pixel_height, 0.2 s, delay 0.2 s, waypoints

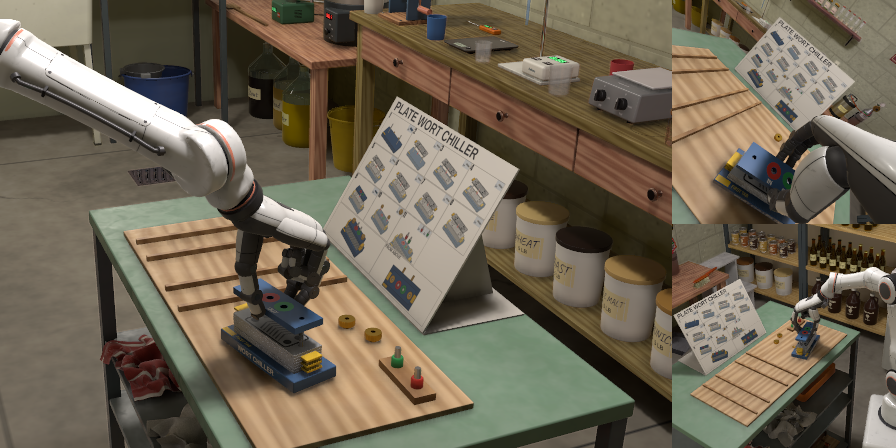R -69 692 1306, -2 100 0, 78 1 63, 45, tips 21 33 176, 33 99 178, 9 99 178, -14 61 79, -31 60 72. Base. Camera 806, 1 40 92, 100 -3 0

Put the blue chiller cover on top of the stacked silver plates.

R277303107500500500485t503533491i498483496m499485495r500500500l501499500 B500500500
